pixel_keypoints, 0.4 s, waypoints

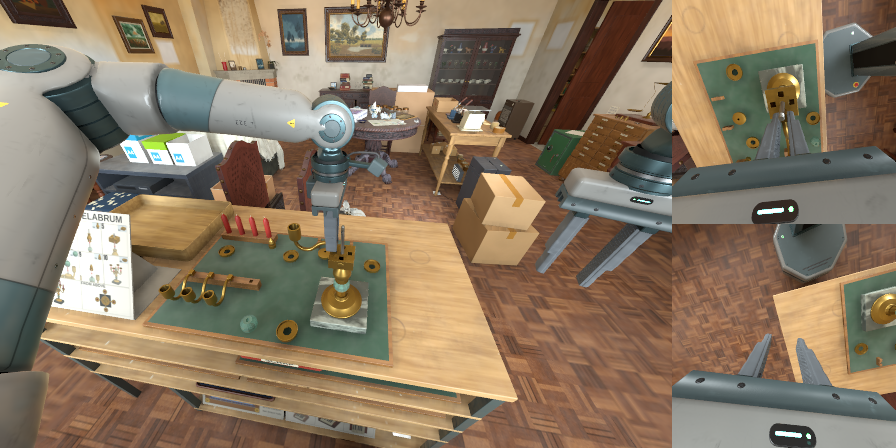R 391 80 385, 0 80 60, -85 -31 42, 46. L -9 43 514, 0 79 61, -16 60 -78, 13. Base. Camera 1444, 0 -80 -60

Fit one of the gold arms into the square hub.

R777481501 L494469523495539530496529509 B500500500
